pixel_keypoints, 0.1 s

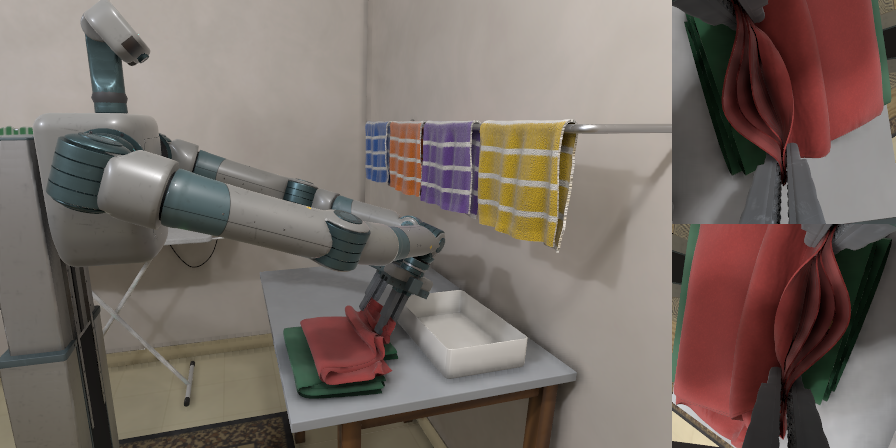R 118 270 1050, -44 90 6, 83 38 42, 7. L 85 238 1181, -46 87 16, -88 -43 -22, 7. Base. Camera 1392, 0 -97 -24

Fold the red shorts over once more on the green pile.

R565589498541650499547653496 L547565498524617499530620498
